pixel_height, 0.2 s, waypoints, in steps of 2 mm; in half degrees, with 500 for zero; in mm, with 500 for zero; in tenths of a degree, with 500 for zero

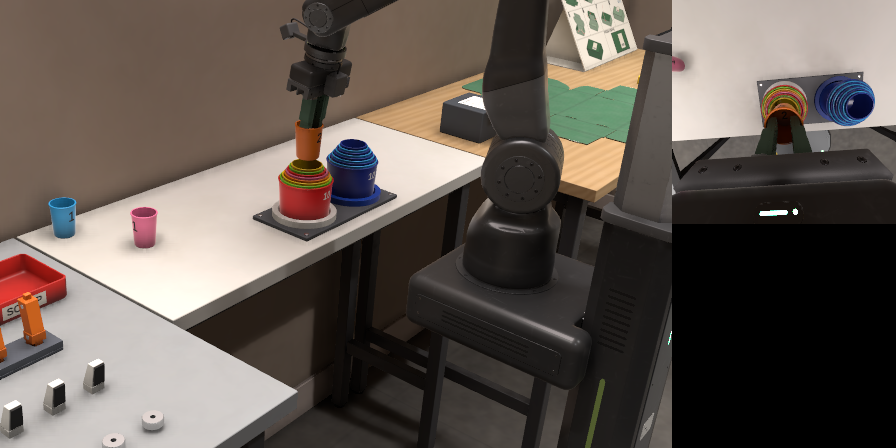R -13 504 1458, -12 99 10, 62 0 79, 18. Base. Camera 1478, 3 42 91, 100 -6 0

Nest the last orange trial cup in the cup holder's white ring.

R309135480500500500503 B500500500
